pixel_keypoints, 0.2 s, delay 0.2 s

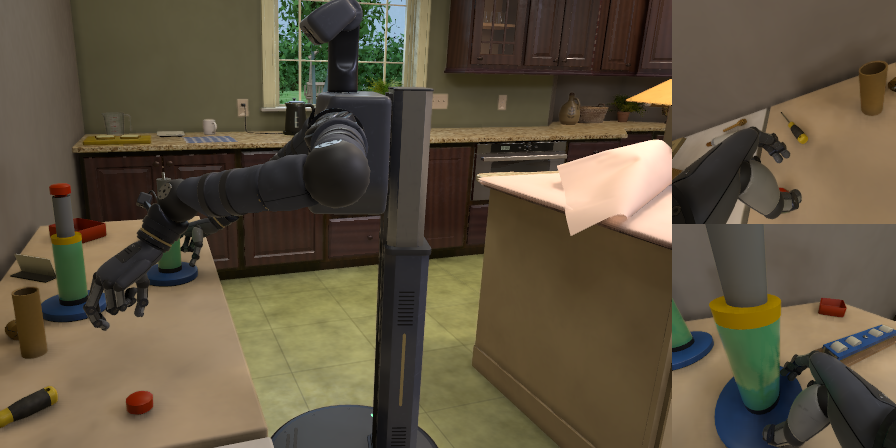R -434 96 1489, -30 92 -26, -90 -18 40, 72, tips 15 3 125, 24 90 125, 6 90 125, -9 40 66, -21 39 59. L -368 156 918, -8 94 34, 74 -17 65, 46, tips 15 -16 124, 23 -77 126, 7 -77 126, -10 -40 66, -21 -39 60. Base. Camera 546, 2 -96 -27

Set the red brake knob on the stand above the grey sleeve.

R360491500358556499331545501t500500500i500500500m500501500l499500500 L292598453317688453277712441t500500500i500500500m500500500r500500500l500500500 B500500500
